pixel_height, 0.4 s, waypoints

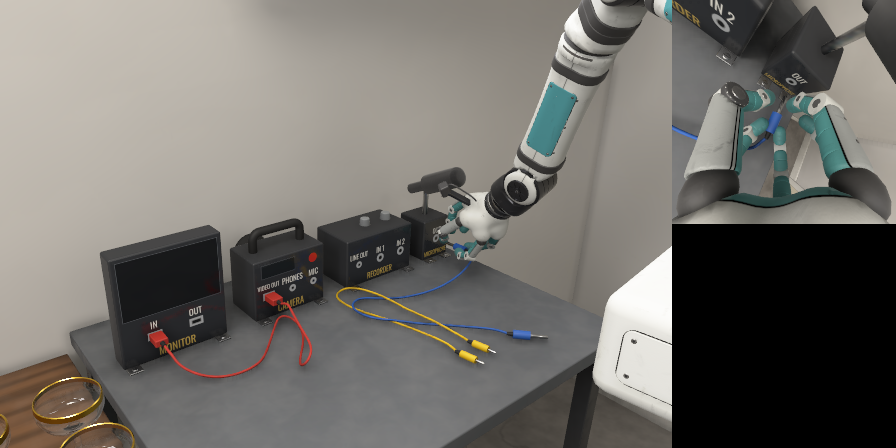R 255 503 1156, -31 70 64, 92 5 39, 42, tips 0 -31 147, 17 -5 147, 16 23 147, -22 19 147, -30 -6 146. Base. Camera 573, 0 38 92, 100 -1 0

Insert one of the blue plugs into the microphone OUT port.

R449232070501497500498i500500500m500500500r497491497l503509497 B500500500
